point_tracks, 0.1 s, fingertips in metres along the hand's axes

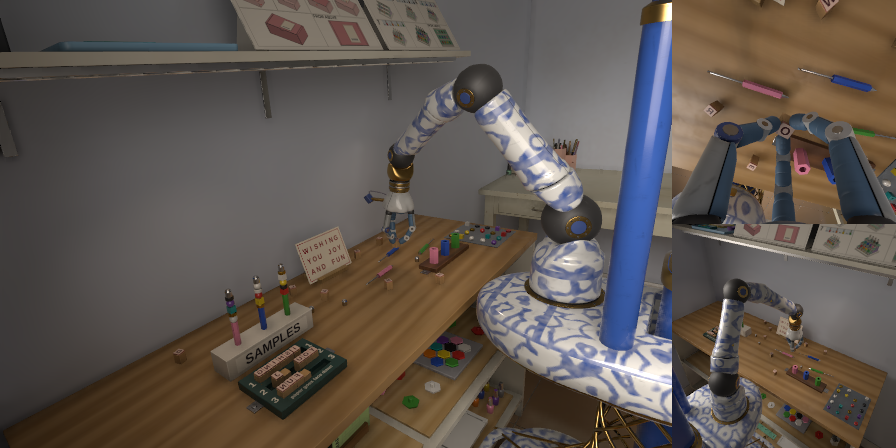R 180 43 1220, -1 94 34, 77 -21 60, 15, tips 0 -13 145, 15 7 146, -14 7 146. Base. Camera 546, -9 -94 -32
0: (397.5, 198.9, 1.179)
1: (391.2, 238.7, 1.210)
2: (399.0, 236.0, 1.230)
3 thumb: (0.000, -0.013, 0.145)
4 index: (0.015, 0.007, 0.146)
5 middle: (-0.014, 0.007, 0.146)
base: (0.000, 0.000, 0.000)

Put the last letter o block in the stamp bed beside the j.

0: (388.1, 205.4, 1.127)
1: (383.6, 246.4, 1.160)
2: (388.4, 244.7, 1.173)
3 thumb: (0.000, -0.008, 0.143)
4 index: (0.004, 0.003, 0.141)
5 middle: (-0.002, 0.004, 0.140)
